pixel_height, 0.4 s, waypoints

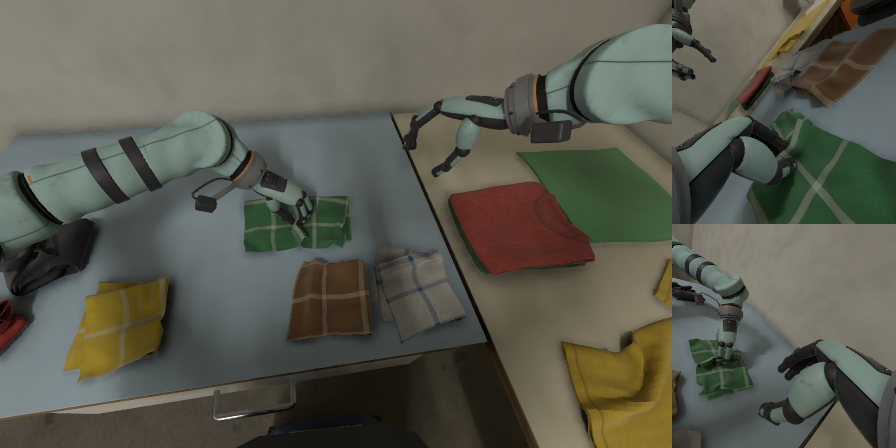R 136 268 312, -37 92 -8, -61 -17 78, 43, tips 13 11 104, 18 67 105, 3 67 105. L -71 429 309, 9 100 0, -99 9 7, 0, tips 14 -37 102, 18 -49 105, 5 -49 104. Base. Head -5 38. Camera 567, 2 82 58, 100 -2 0

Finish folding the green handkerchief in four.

R423155299499501501501t500501500i500499500m500499500 L292217146500500501500t503477487i499521490m500508496 B500500499
